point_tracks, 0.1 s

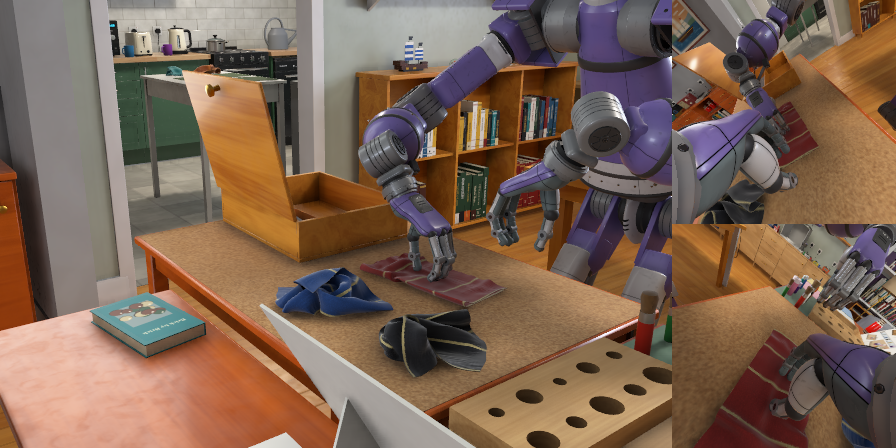R 168 79 1209, 0 95 30, 68 22 -70, 38, tips 15 20 124, 21 74 125, 4 73 125, -13 75 122. L 299 23 1058, 1 95 30, 70 21 -68, 31, tips 15 -24 125, 21 -70 125, 4 -70 125, -13 -70 122. Base. Camera 1239, -1 -95 -30
0: (430.6, 203.0, 1.173)
1: (415.7, 262.9, 1.229)
2: (440.7, 271.4, 1.188)
3: (0.015, 0.020, 0.124)
4: (0.021, 0.074, 0.125)
5: (0.004, 0.073, 0.125)
6: (-0.013, 0.075, 0.122)
10: (531.1, 163.3, 1.021)
11: (539.6, 241.6, 1.040)
12: (510.5, 234.2, 1.075)
13: (0.015, -0.024, 0.125)
14: (0.021, -0.070, 0.125)
15: (0.004, -0.070, 0.125)
16: (-0.013, -0.070, 0.122)
base: (0.000, 0.000, 0.000)

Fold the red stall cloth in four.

0: (430.6, 205.2, 1.174)
1: (415.5, 264.9, 1.231)
2: (440.7, 273.6, 1.189)
10: (531.1, 163.4, 1.021)
11: (539.6, 241.7, 1.040)
12: (510.4, 234.3, 1.075)
14: (0.021, -0.070, 0.126)
15: (0.004, -0.070, 0.126)
